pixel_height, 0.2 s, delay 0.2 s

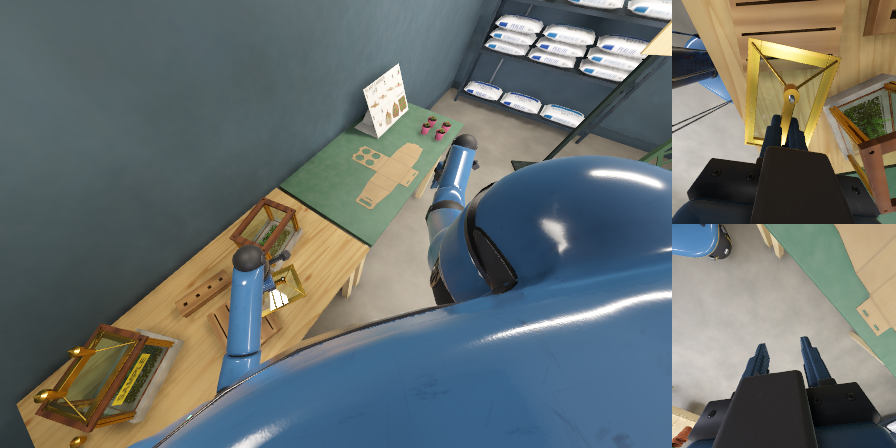R 421 712 615, 0 100 0, -28 0 96, 46. L -224 761 235, -1 100 0, -45 -1 89, 12. Base. Camera 957, 0 84 54, 100 0 0

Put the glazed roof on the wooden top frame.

R437190245500500500500 L268283212506500500489 B500500500
